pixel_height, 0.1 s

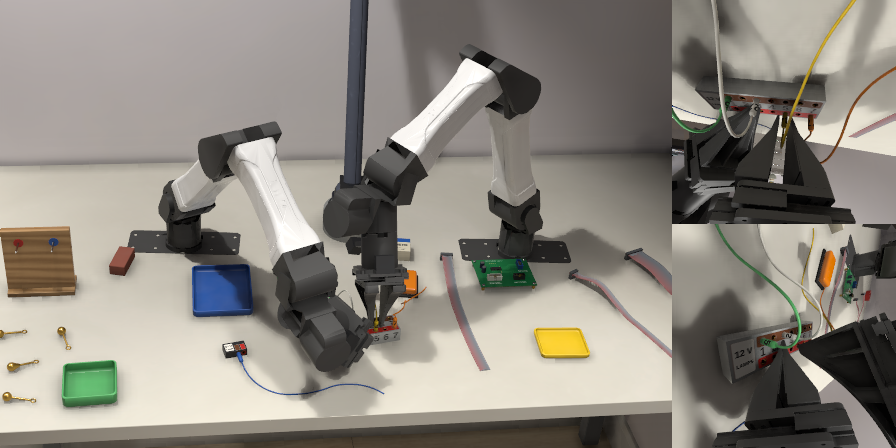R 74 1129 1401, 60 66 45, 54 -75 38, 0. L 114 1119 1408, 6 86 -50, 99 1 13, 13. Camera 1160, 3 55 83, 100 -5 0

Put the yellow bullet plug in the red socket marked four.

R349326031500500500500 L374320040499500500500
